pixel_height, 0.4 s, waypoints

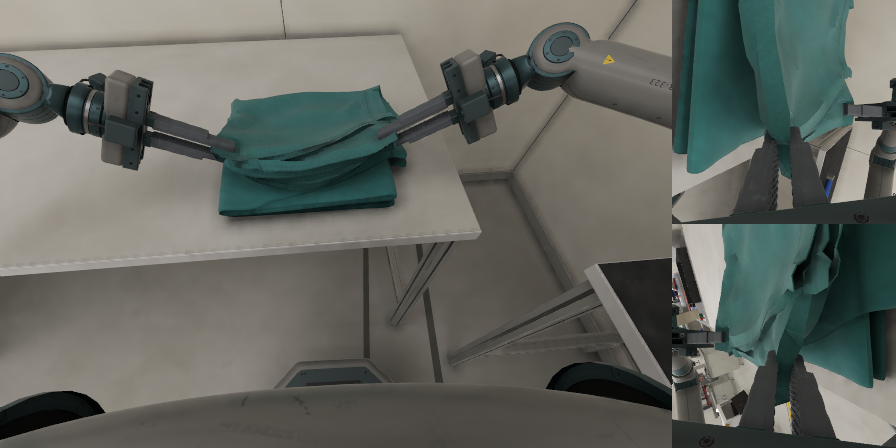R 89 364 411, -87 49 -9, 50 82 -28, 13. L -187 363 378, 86 50 9, 43 -82 38, 11. Base. Head -3 57. Camera 493, 0 84 54, 100 0 0

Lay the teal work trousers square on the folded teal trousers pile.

R388145130498500503494 L222158129499500497495 E499500
